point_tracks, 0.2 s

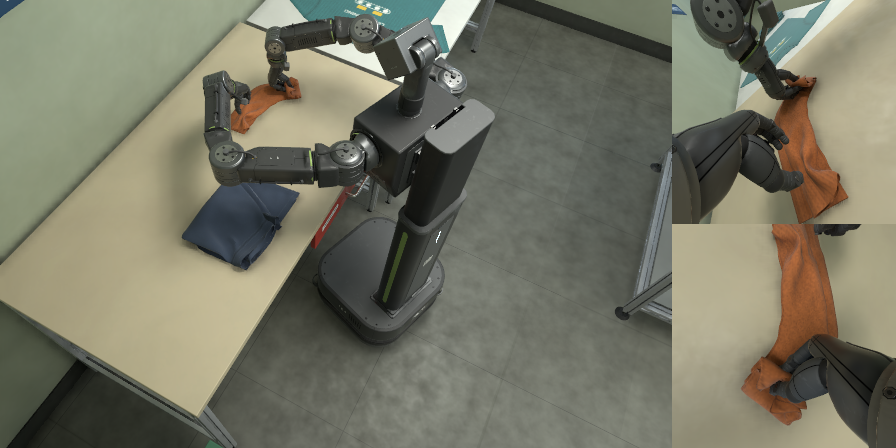R -168 -480 1815, 57 32 76, -80 44 41, 1, tips 13 29 105, 18 42 105, 6 43 105, -11 39 103, -23 40 92. L -307 -390 1692, -5 51 86, -35 80 -49, 39, tips 13 -13 104, 17 -65 105, 4 -65 105, -11 -66 102, -23 -68 92. Base. Camera 2158, 5 -52 -86
0: (264.6, 68.9, 1.723)
1: (289.7, 85.8, 1.810)
2: (285.1, 89.1, 1.819)
3: (0.013, 0.029, 0.105)
4: (0.018, 0.042, 0.105)
5: (0.006, 0.043, 0.105)
6: (-0.011, 0.039, 0.103)
7: (-0.023, 0.040, 0.092)
10: (237.8, 77.5, 1.589)
11: (238.0, 111.2, 1.677)
12: (245.9, 98.9, 1.707)
13: (0.013, -0.013, 0.104)
14: (0.017, -0.065, 0.105)
15: (0.004, -0.065, 0.105)
16: (-0.011, -0.066, 0.102)
17: (-0.023, -0.068, 0.092)
base: (0.000, 0.000, 0.000)

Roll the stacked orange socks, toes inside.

0: (266.4, 68.9, 1.725)
1: (291.3, 85.8, 1.812)
2: (287.0, 88.9, 1.820)
3: (0.017, 0.067, 0.085)
4: (0.015, 0.022, 0.095)
5: (0.004, 0.034, 0.100)
6: (-0.011, 0.039, 0.102)
10: (237.8, 77.6, 1.589)
11: (238.0, 111.2, 1.677)
12: (245.9, 99.0, 1.707)
16: (-0.011, -0.065, 0.102)
